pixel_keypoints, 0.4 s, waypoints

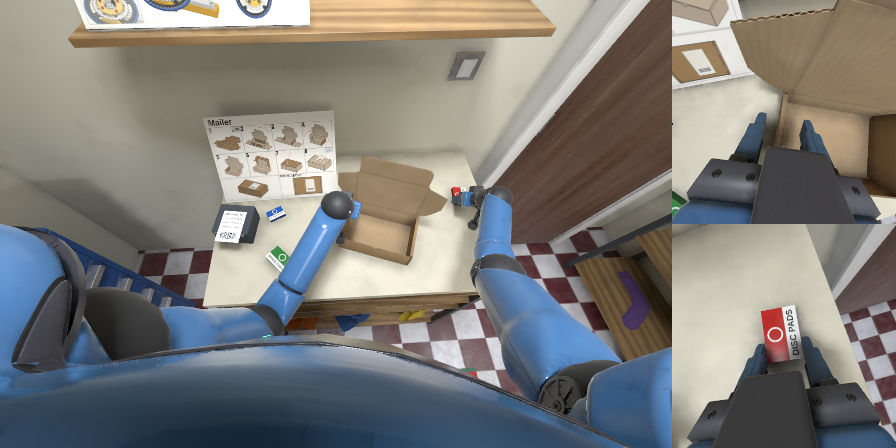R 474 -89 979, 3 -7 100, 100 6 -2, 49. L 39 -53 844, 16 -5 99, 95 26 -15, 50. Base. Head 8 60. Camera 825, 1 -49 -87

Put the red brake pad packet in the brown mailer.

R641462498617462498632464499 B500500500 E500500
